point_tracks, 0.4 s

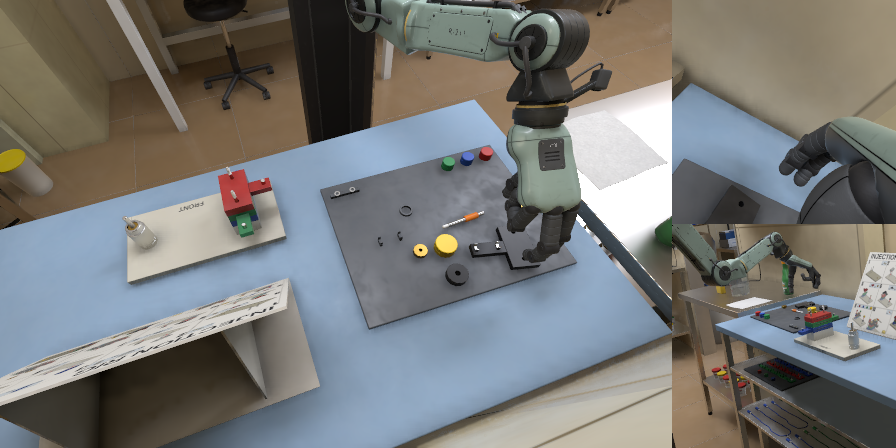R 307 -7 573, 4 52 85, 10 85 -52, 99, tips 19 -3 149, 31 115 150, 8 115 150, -13 48 80. Base. Camera 600, -4 -53 -85
0: (560.0, 171.0, 0.471)
1: (509.8, 189.5, 0.604)
2: (537.4, 251.0, 0.542)
3: (0.019, -0.003, 0.149)
4: (0.031, 0.115, 0.150)
5: (0.008, 0.115, 0.150)
6: (-0.013, 0.048, 0.080)
base: (0.000, 0.000, 0.000)

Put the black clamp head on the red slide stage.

0: (570.7, 179.7, 0.486)
1: (520.3, 196.2, 0.620)
2: (547.8, 256.6, 0.557)
4: (0.031, 0.116, 0.150)
